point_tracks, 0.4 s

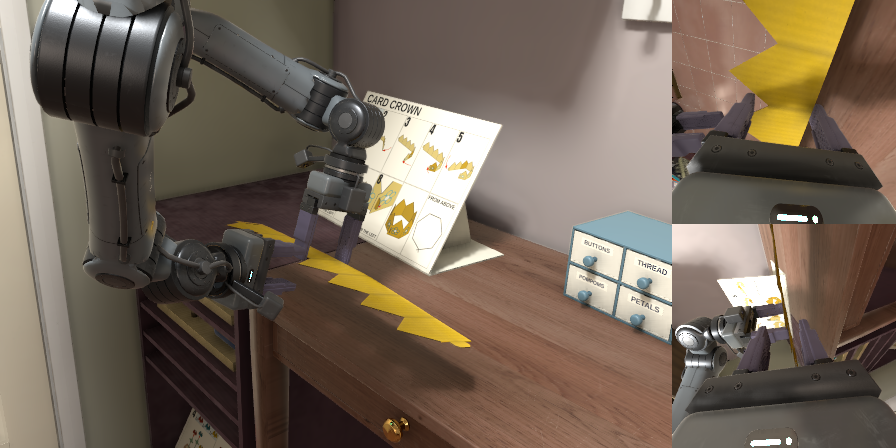R -68 61 969, 56 2 83, -26 96 15, 42. L -22 45 1081, -26 95 15, 75 10 66, 78. Base. Camera 521, 1 -94 -35
0: (228.6, 268.7, 0.869)
1: (292.4, 245.0, 0.964)
2: (281.6, 286.6, 0.973)
10: (341.0, 178.2, 1.063)
11: (344.3, 253.8, 1.113)
12: (297.0, 249.4, 1.049)
base: (0.000, 0.000, 0.000)

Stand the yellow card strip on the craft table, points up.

0: (246.9, 268.8, 0.901)
1: (306.0, 251.5, 0.997)
2: (298.2, 280.8, 1.003)
10: (341.0, 178.2, 1.064)
11: (344.0, 253.7, 1.113)
12: (297.5, 249.4, 1.050)
